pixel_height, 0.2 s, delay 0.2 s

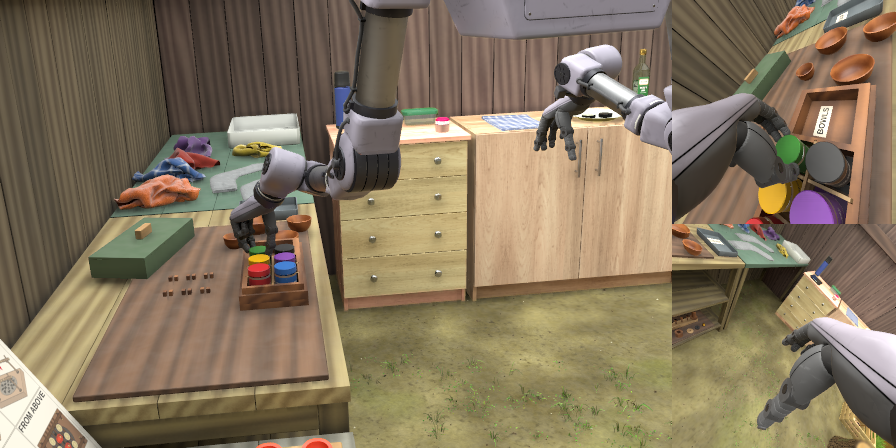R 480 355 1541, 0 100 0, -32 0 95, 96, tips 15 -12 123, 26 105 124, 5 106 125, -16 106 122, -40 102 103. L -194 512 1419, -1 100 2, 77 2 -64, 41, tips 13 -17 123, 23 -74 125, 5 -73 125, -12 -43 55, -28 -40 51. Base. Camera 600, -2 31 95, 100 5 0

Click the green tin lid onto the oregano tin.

R555149245t500500500 L257237110500500500512t501505501i501493500m500492501r500501505l501502506
